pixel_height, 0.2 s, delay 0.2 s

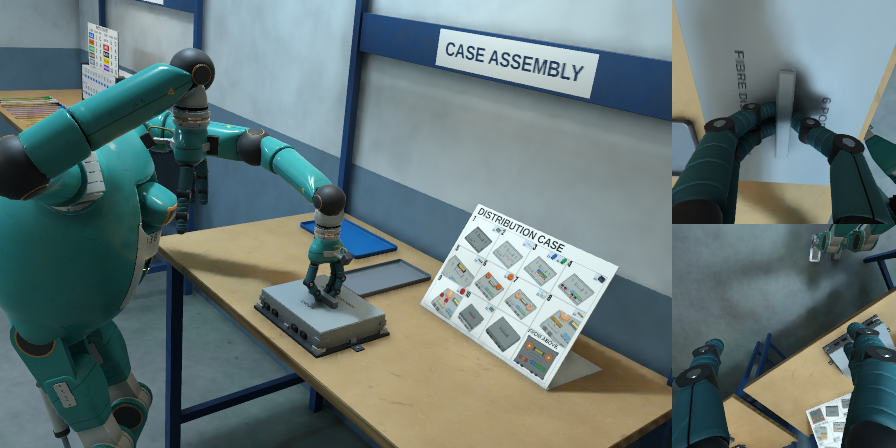R -213 398 1094, 1 100 0, -2 0 100, 126, tips 0 -75 146, 12 74 147, -12 74 147. L 36 706 1440, 2 100 0, -79 2 -61, 9, tips 0 13 145, 12 -13 147, -12 -13 146. Base. Camera 780, 3 34 94, 100 -9 0

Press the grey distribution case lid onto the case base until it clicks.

R190209381i500500500m500500500 L322298062500500500491t500471484i500524489m500524489 B500500500
